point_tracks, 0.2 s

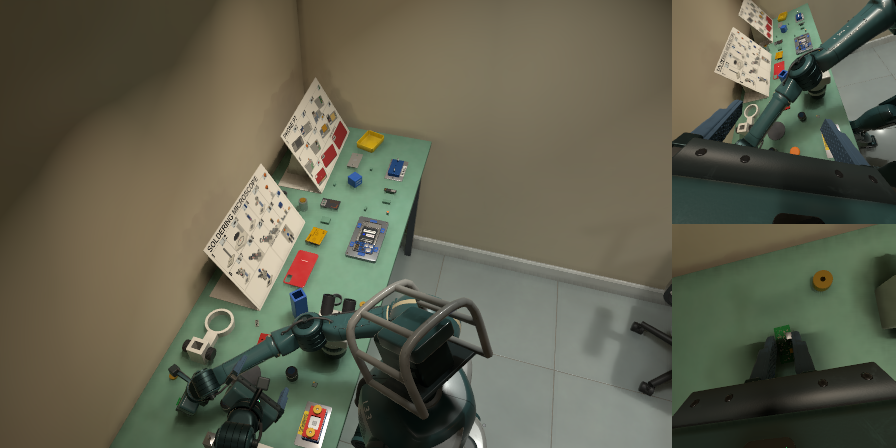R -442 517 1485, -49 48 73, 27 -71 65, 22. L -164 347 1149, 11 -28 95, 77 63 9, 110. Base. Camera 1451, -3 -67 -74
0: (195.6, 390.2, 1.398)
1: (180.3, 406.9, 1.472)
2: (187.0, 393.4, 1.499)
10: (247.3, 409.9, 1.034)
11: (284.6, 394.0, 1.155)
12: (239.5, 359.1, 1.143)
base: (0.000, 0.000, 0.000)

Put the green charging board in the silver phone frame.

0: (194.4, 387.9, 1.387)
1: (179.4, 403.9, 1.463)
2: (185.3, 392.2, 1.486)
10: (247.3, 410.0, 1.034)
11: (284.6, 394.0, 1.155)
12: (239.6, 359.1, 1.143)
